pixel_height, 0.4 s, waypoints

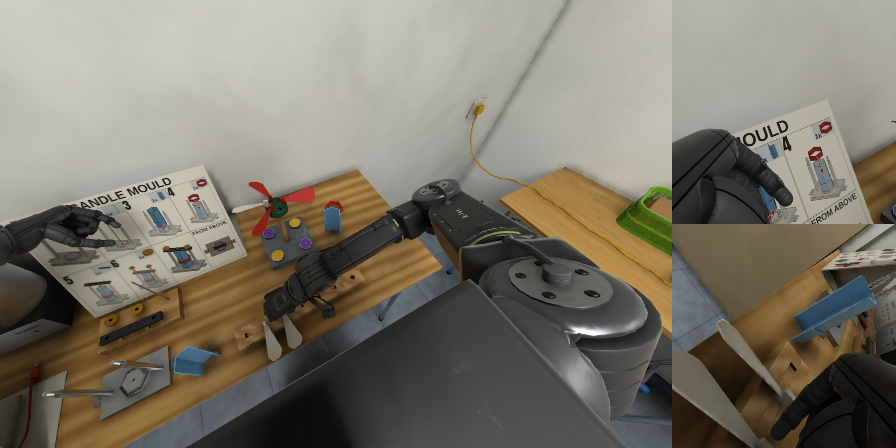R -136 603 159, -10 98 17, -87 0 -50, 4, tips 12 28 105, 13 52 106, 5 37 62, -8 33 55, -18 33 50. L -437 362 243, 53 82 21, 26 7 -96, 16, tips 13 -19 105, 13 -60 106, 5 -36 62, -9 -33 56, -18 -33 50. Base. Head -27 54. Camera 654, 0 81 59, 100 0 0

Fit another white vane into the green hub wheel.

R282312042500500500496t500509499i501491499m500500500l501500499 L109232293500500500499t501500500i500501500m500500500r500500500l500500500 B500500500
